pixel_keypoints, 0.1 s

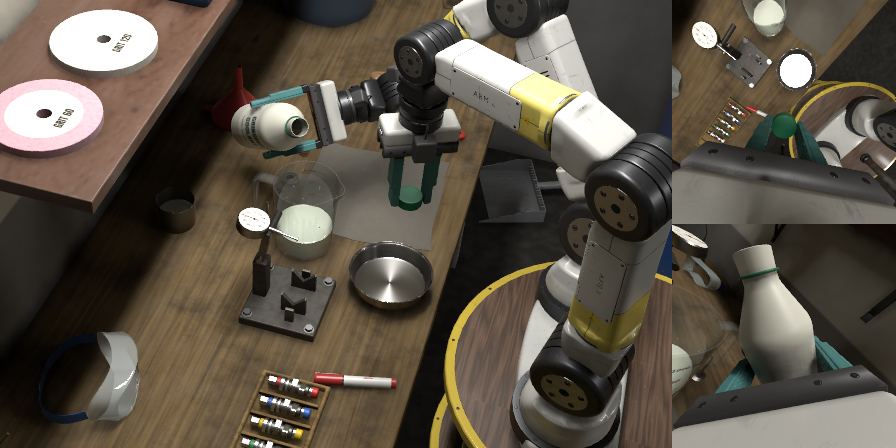R -132 -173 2039, -95 26 -14, -23 -95 -20, 84. L 112 -45 1697, -6 72 69, 98 -9 17, 39. Camera 1461, 6 -72 -69

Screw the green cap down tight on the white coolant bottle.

R491320492436386489420310496 L581363500589452500557457500
